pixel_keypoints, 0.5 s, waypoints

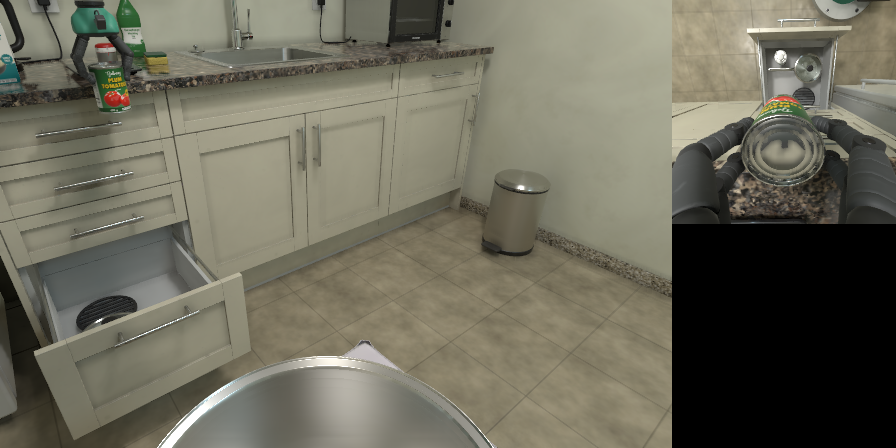R -558 -361 1014, -1 88 48, -79 29 -55, 60, tips 19 -39 146, 18 37 146, -18 35 146, -18 -37 146. Camera 1119, 1 -88 -48

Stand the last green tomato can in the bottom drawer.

R273283563297352554271359564t499536488i502450479m502451478r502551478
